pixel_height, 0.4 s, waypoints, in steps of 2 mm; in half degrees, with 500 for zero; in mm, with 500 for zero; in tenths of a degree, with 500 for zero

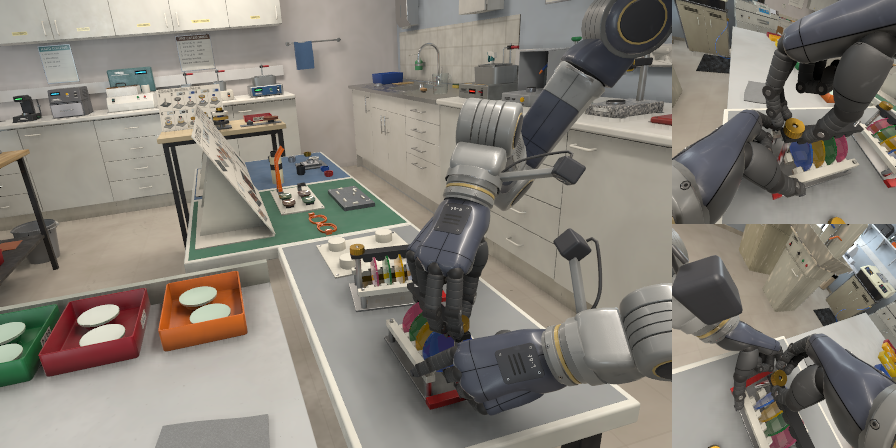R 120 310 475, 0 100 0, -64 0 -77, 24, tips 14 26 124, 24 65 125, 6 65 124, -10 42 56, -22 42 51. L 121 378 479, -20 65 74, 97 1 26, 60, tips 15 3 125, 16 -99 126, 6 -45 63, -10 -42 56, -22 -42 51. Base. Camera 1274, -3 35 94, 100 8 0

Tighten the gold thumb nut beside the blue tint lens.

R457318481500410500501t501501500i500502500m500502501r500499508l501498507 L456362448500500500485t501465500i501536501m500500500r500500500l500500500 B500500500
